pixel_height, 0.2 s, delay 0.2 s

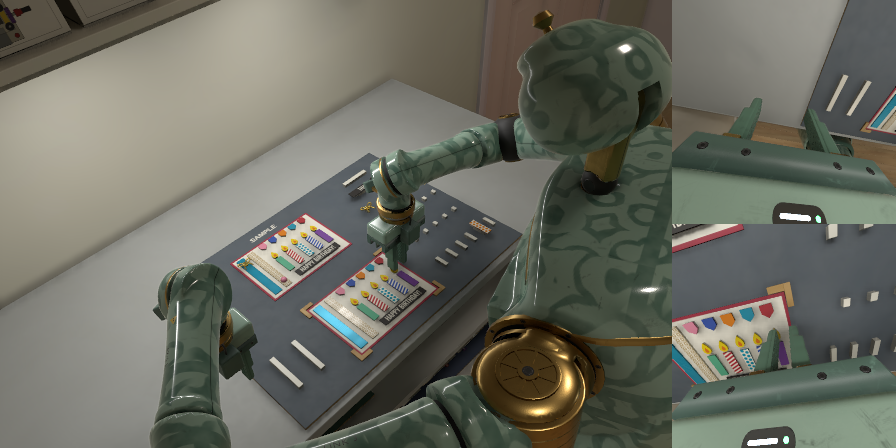R 48 864 832, 0 100 0, 72 0 69, 16. L -228 784 512, 0 100 0, 72 0 69, 60. Base. Camera 893, -6 67 74, 100 8 0

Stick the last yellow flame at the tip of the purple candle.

R396262021500500500500 L228385109 B500500500
